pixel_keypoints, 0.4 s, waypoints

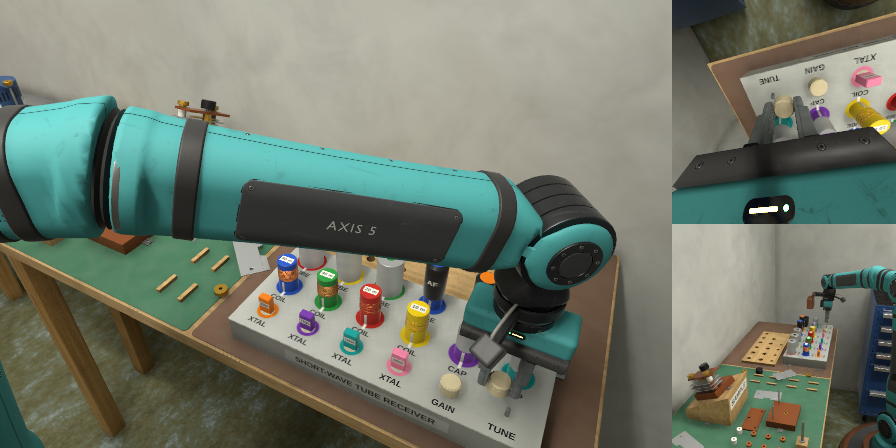R 197 186 572, 0 80 60, -88 -29 39, 27. Camera 598, -1 -81 -59

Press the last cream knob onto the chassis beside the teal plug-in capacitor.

R699659513684763519667753501
